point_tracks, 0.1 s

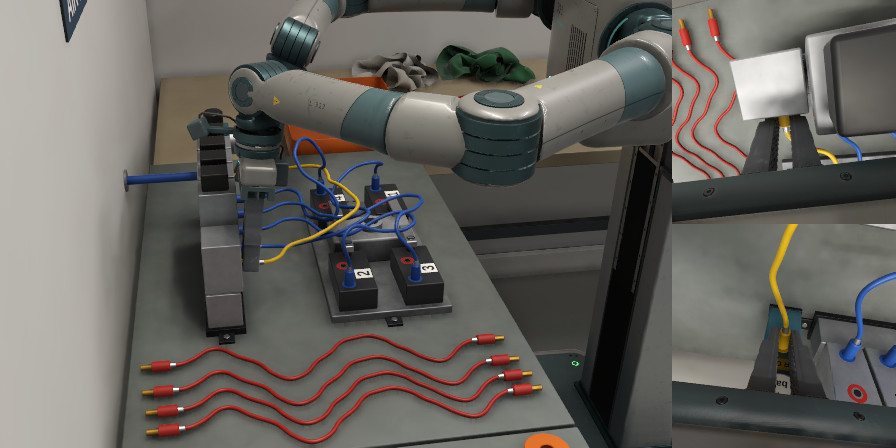R -171 -93 1504, -40 83 39, 16 48 -86, 13. L -127 53 1228, -10 92 37, -14 -38 91, 13. Base. Camera 1583, 0 -88 -48
0: (264.9, 113.8, 1.457)
1: (240.4, 168.3, 1.518)
2: (241.6, 176.0, 1.490)
10: (254.2, 182.6, 1.184)
11: (248.9, 254.1, 1.243)
12: (249.9, 263.6, 1.213)
base: (0.000, 0.000, 0.000)

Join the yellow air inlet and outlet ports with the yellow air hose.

0: (257.6, 115.4, 1.457)
1: (230.4, 170.2, 1.511)
2: (231.0, 174.9, 1.494)
10: (255.9, 181.3, 1.185)
11: (252.1, 254.6, 1.239)
12: (252.7, 260.2, 1.221)
